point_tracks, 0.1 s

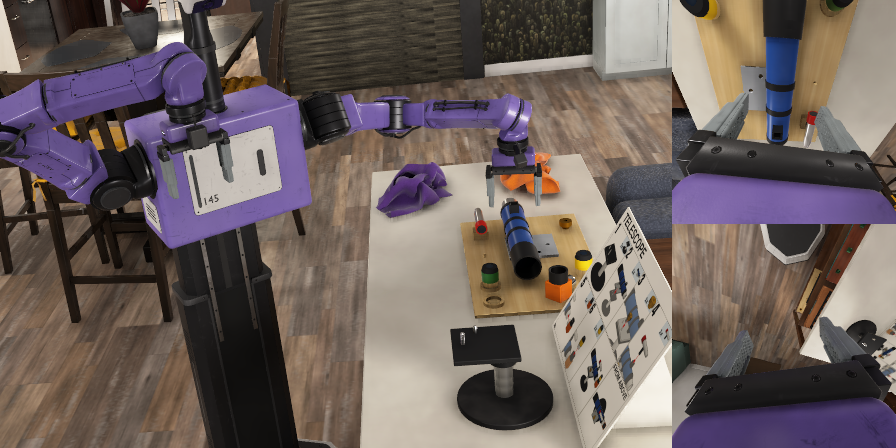R -243 -75 1660, 12 90 43, 88 -29 37, 94. L 414 -56 2142, 11 90 42, -98 3 20, 94. Base. Camera 1064, -12 -90 -43
0: (187.3, 118.2, 1.609)
1: (169.8, 190.3, 1.639)
2: (229.1, 172.6, 1.682)
10: (512.1, 150.4, 2.091)
11: (488.6, 199.5, 2.153)
12: (538.7, 197.9, 2.131)
base: (0.000, 0.000, 0.000)

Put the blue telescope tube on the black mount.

0: (187.4, 118.3, 1.609)
1: (169.8, 190.4, 1.638)
2: (229.1, 172.8, 1.681)
10: (514.9, 161.4, 2.122)
11: (492.2, 210.8, 2.179)
12: (541.3, 206.7, 2.168)
